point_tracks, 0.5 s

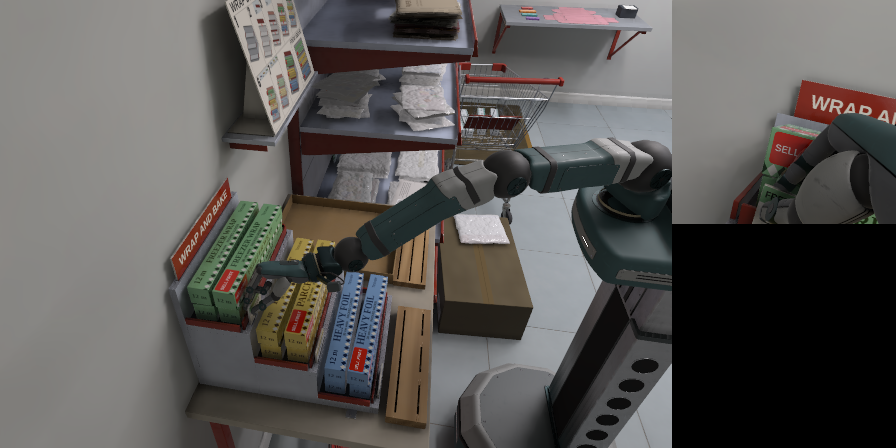R -176 173 963, -57 82 7, -82 -56 -14, 0, tips 15 38 125, 16 55 126, 7 45 62. Base. Camera 1845, -1 -78 -62
0: (283.1, 259.0, 0.954)
1: (255.1, 308.0, 0.964)
2: (247.0, 302.9, 0.962)
3: (0.015, 0.038, 0.125)
4: (0.016, 0.055, 0.126)
5: (0.007, 0.045, 0.062)
base: (0.000, 0.000, 0.000)

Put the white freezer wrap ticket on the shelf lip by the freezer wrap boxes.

0: (282.7, 260.5, 0.958)
1: (254.5, 309.2, 0.967)
2: (246.5, 304.1, 0.964)
3: (0.013, 0.047, 0.121)
4: (0.018, 0.045, 0.122)
5: (0.007, 0.046, 0.063)
